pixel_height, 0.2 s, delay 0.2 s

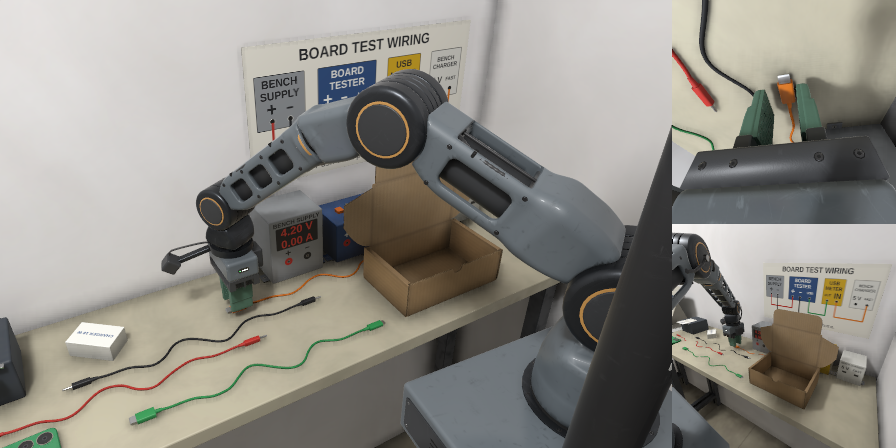R -171 591 742, 0 100 0, -51 0 86, 28. Base. Camera 623, 0 51 86, 100 0 0

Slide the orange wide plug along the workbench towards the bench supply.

R237294032500500500500 B500500500
